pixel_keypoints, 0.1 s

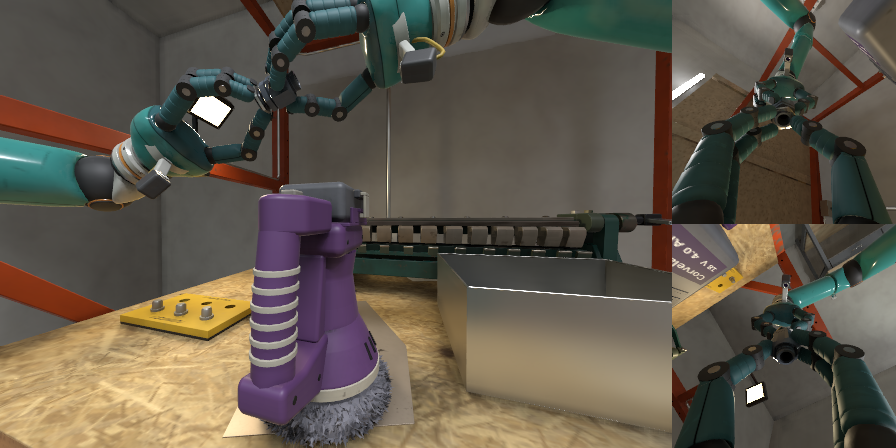R -51 -150 249, -93 33 20, -33 -43 -84, 19, tips 0 -19 145, 12 15 146, -12 19 146. L -96 -135 260, 92 -34 -20, 36 51 78, 13, tips 0 16 145, 12 -16 146, -12 -14 146. Base. Camera 1103, 0 -100 -1

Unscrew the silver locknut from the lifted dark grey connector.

R557218513456306490447287527t500524489i500484494m500474488 L336387494426347473408295513t500500500m500499501 B500500500
